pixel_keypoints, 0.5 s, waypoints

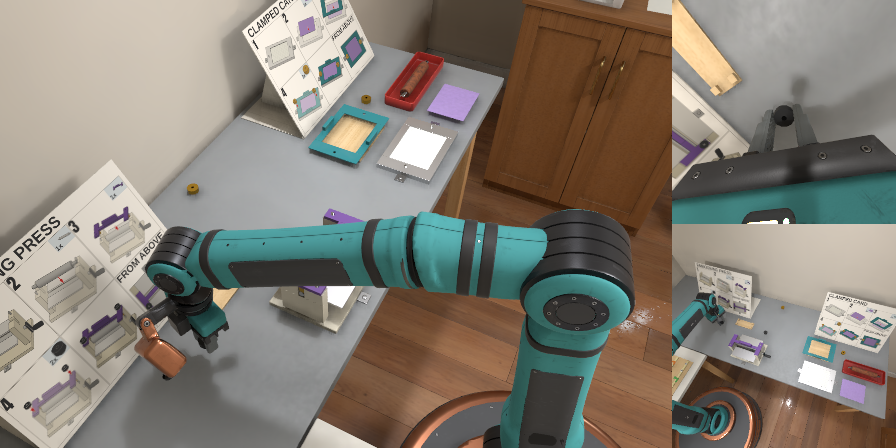R -232 205 1067, 0 67 74, 70 53 -48, 26. Camera 1795, -1 -67 -75

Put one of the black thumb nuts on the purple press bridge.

R404538454409598453416609464
